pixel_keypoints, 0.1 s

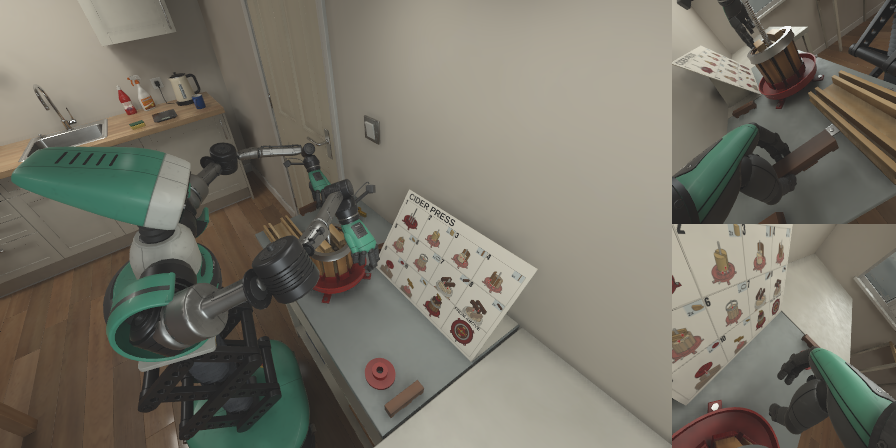R 81 104 899, -1 72 69, 60 56 -58, 36, tips 15 22 124, 23 72 125, 6 72 125, -10 40 66, -21 39 59. L -77 -88 1297, 1 80 60, -48 -52 70, 18, tips 15 -30 124, 23 -64 125, 6 -63 125, -10 -43 56, -22 -42 51. Base. Camera 831, -11 -76 -64

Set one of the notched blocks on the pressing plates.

R532539458523570465537592456t500495500i500504500m500504500r500500500l500500500 L483431451482468449484472457t502477491i498513496m500511496r500500500l501501500 B500500500
